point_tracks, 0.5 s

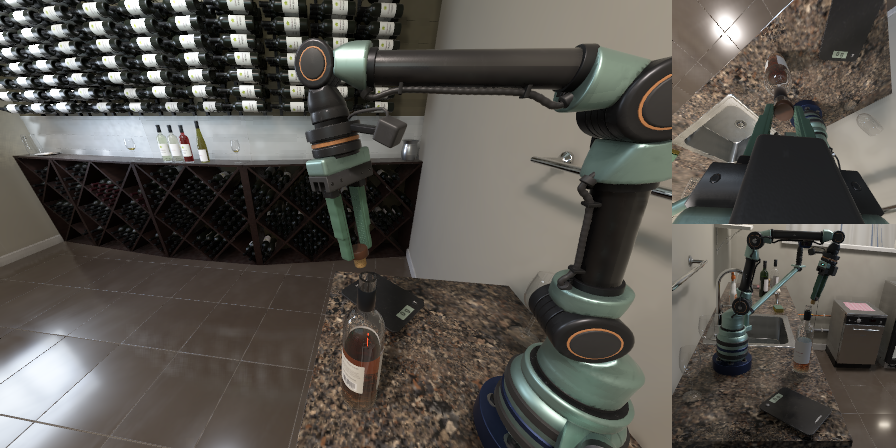R 31 33 342, 21 91 37, 74 -39 55, 29. Camera 539, 0 -90 -43
0: (339.3, 166.0, 0.298)
1: (343.8, 252.2, 0.328)
2: (366.2, 237.7, 0.355)

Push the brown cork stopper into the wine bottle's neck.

0: (348.4, 177.7, 0.291)
1: (359.2, 259.4, 0.330)
2: (367.9, 252.9, 0.341)
